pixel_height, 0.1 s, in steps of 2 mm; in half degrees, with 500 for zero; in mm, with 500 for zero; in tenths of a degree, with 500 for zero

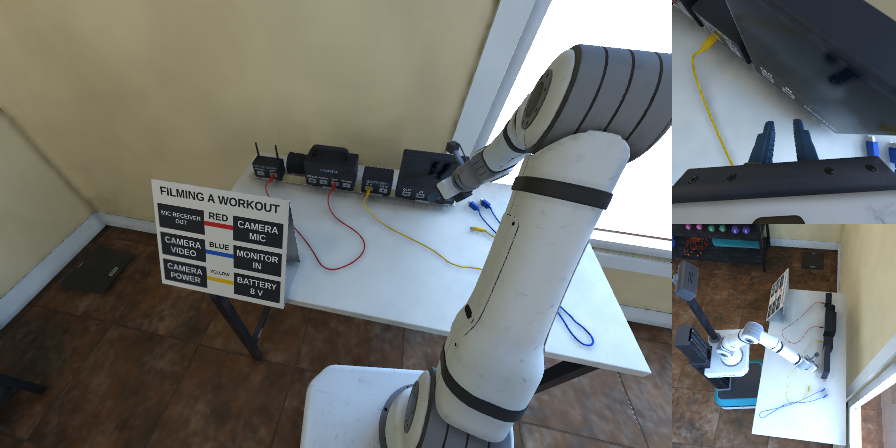R 297 573 618, -22 86 45, 85 -5 52, 23. Base. Camera 1520, 0 75 66, 100 0 0

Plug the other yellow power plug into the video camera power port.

R448199471498481500500 B500500500
